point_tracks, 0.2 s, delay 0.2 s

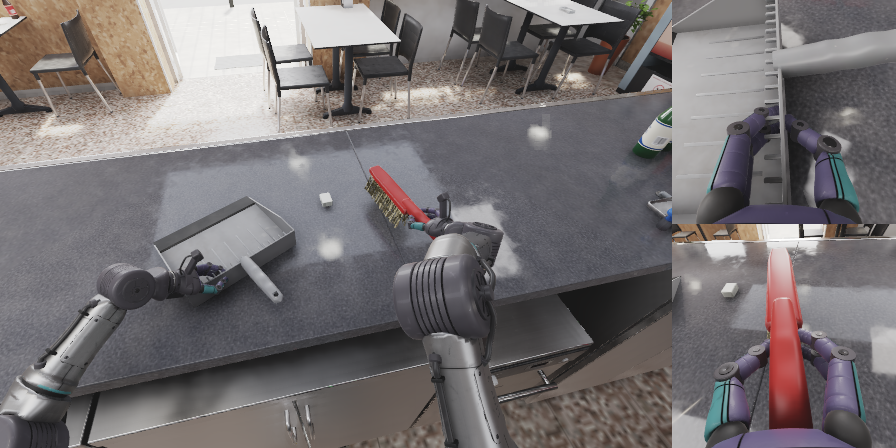R 170 -16 682, -37 -29 88, 91 -31 28, 16, tips 0 -12 95, 8 15 96, -8 14 96. L -220 105 632, 56 7 82, 57 69 -45, 0, tips 0 4 95, 8 -5 97, -8 -3 96. Camera 570, 0 -68 -73
0: (456.0, 233.5, 0.576)
1: (409.0, 217.9, 0.677)
2: (423.2, 212.8, 0.687)
3: (0.000, -0.012, 0.095)
4: (0.008, 0.015, 0.096)
5: (-0.008, 0.014, 0.096)
10: (160.0, 282.0, 0.534)
11: (224.2, 281.1, 0.628)
12: (220.0, 273.2, 0.637)
13: (0.000, 0.004, 0.095)
14: (0.008, -0.005, 0.097)
15: (-0.008, -0.003, 0.096)

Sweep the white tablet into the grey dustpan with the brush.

0: (437.7, 223.9, 0.590)
1: (395.5, 209.9, 0.692)
2: (403.6, 206.7, 0.698)
3: (0.000, 0.018, 0.073)
4: (0.008, -0.013, 0.080)
5: (-0.008, -0.012, 0.082)
10: (154.8, 276.5, 0.541)
11: (222.3, 287.4, 0.619)
12: (221.1, 278.2, 0.630)
13: (0.000, -0.024, 0.070)
14: (0.008, 0.022, 0.075)
15: (-0.008, 0.020, 0.079)
